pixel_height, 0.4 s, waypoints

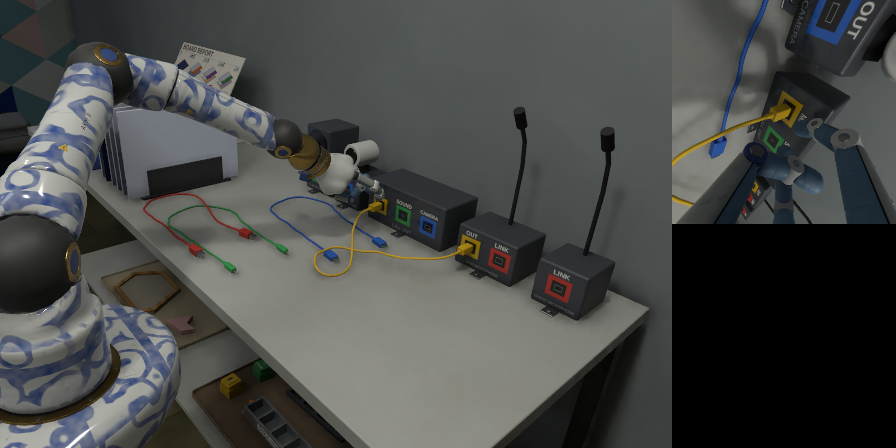R 91 434 1042, 71 59 37, 54 -81 26, 31, tips 0 28 102, 19 10 146, -18 10 146. Base. Camera 513, 2 44 90, 100 -4 0

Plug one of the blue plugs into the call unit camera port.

R367194084501508498499t500500500i500500500m500500500 B500500500
